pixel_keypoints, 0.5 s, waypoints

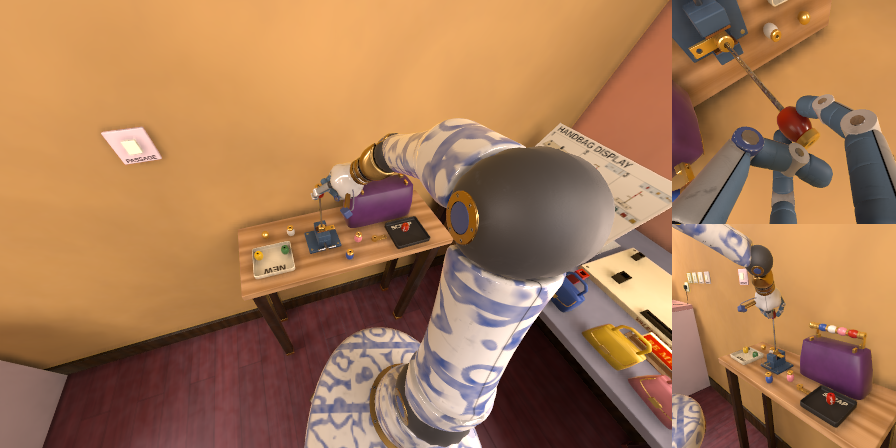R -35 -82 675, -59 23 77, -64 -71 -28, 32, tips 0 28 102, 19 9 148, -19 10 149. Camera 674, 0 -66 -76

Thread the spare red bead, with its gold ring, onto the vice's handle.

R513461588491487573483473580t500500500i494499498m506498498
